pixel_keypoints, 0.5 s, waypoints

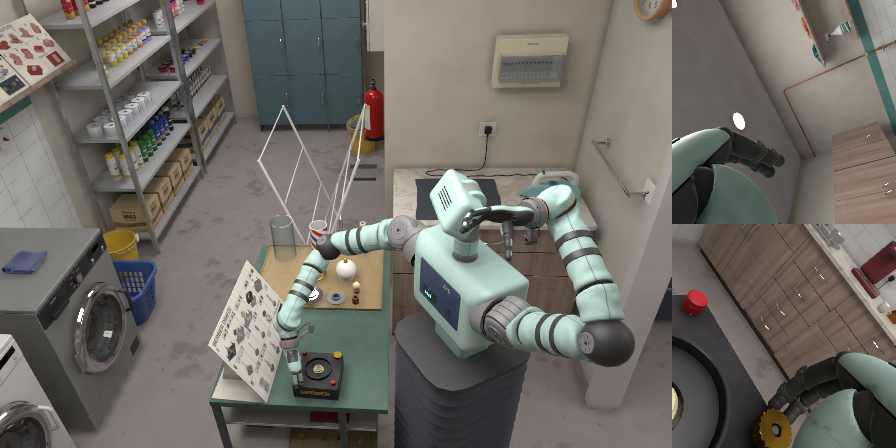R -125 511 1742, 5 81 58, 14 57 -81, 31, tips 13 18 104, 21 61 105, 5 61 105. L 292 35 1024, -49 67 -55, 84 54 -8, 81, tips 13 10 103, 18 -89 104, 3 -90 105. Base. Camera 2340, -6 -82 -57

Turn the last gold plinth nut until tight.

R458693500458723496464735503t500500500i500500500m500499500 L668465500671546500627504500t500500500i500500500 B501500500
